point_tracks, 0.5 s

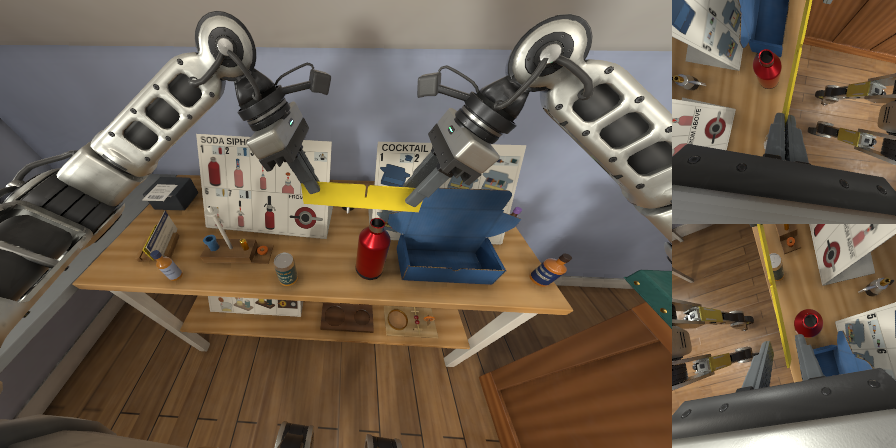R 131 -55 382, -44 59 68, 12 -71 70, 30. L -41 -70 397, 42 67 62, -11 71 -69, 2. Base. Camera 567, 0 -70 -72
0: (472.0, 128.7, 0.300)
1: (414.0, 199.9, 0.364)
2: (410.4, 182.0, 0.399)
10: (271.4, 119.0, 0.323)
11: (310.6, 187.2, 0.389)
12: (312.9, 179.9, 0.404)
base: (0.000, 0.000, 0.000)

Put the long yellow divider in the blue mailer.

0: (472.1, 128.6, 0.300)
1: (412.9, 194.1, 0.374)
2: (411.4, 187.0, 0.388)
10: (271.4, 118.9, 0.323)
11: (310.8, 186.7, 0.390)
12: (312.8, 180.0, 0.404)
